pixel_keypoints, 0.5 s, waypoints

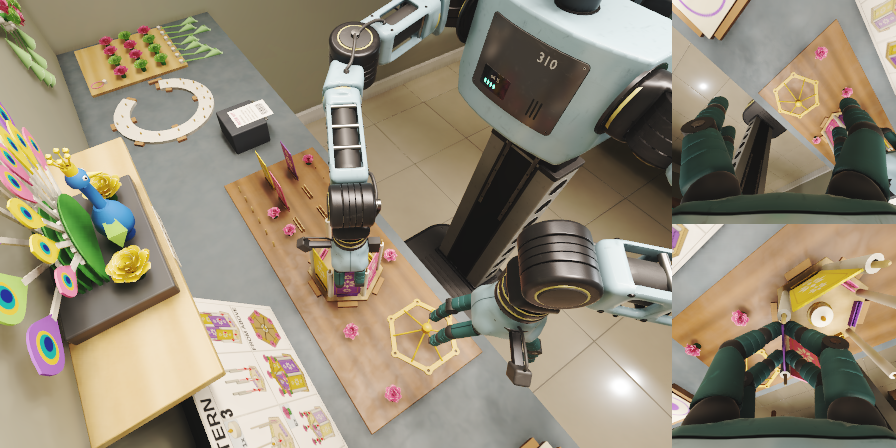R 24 99 736, 1 58 82, -2 -82 58, 0, tips 18 -7 131, 19 7 131, -19 8 131, -19 -6 131. L 213 162 540, 0 56 83, -98 -15 10, 112, tips 19 66 131, 19 -66 131, -19 -66 131, -19 66 131. Base. Camera 789, 0 -56 -83

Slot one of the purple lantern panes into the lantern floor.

R512525503t500502499i500496498m500497499r500503499 L676618500
